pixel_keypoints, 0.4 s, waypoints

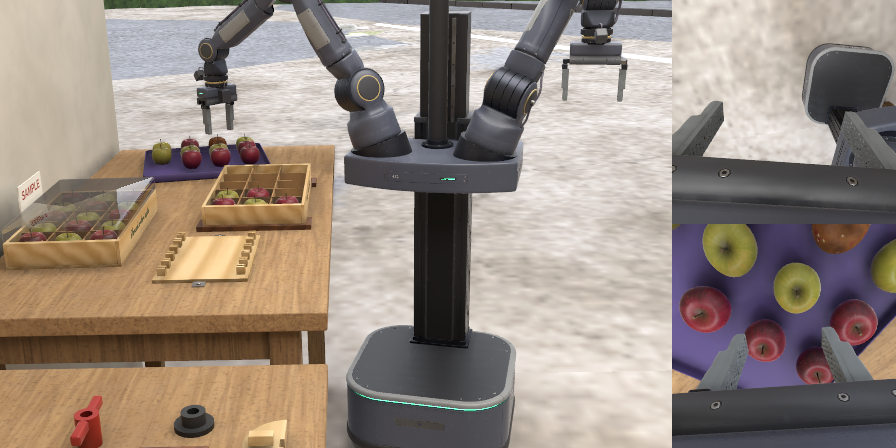R -336 -277 2406, 3 95 31, 68 -24 69, 68. L 591 -296 1924, 3 95 31, -96 -6 26, 110. Base. Camera 578, -3 -95 -31

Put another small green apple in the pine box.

R378300517369365517393358516 L757229500724307500783308500
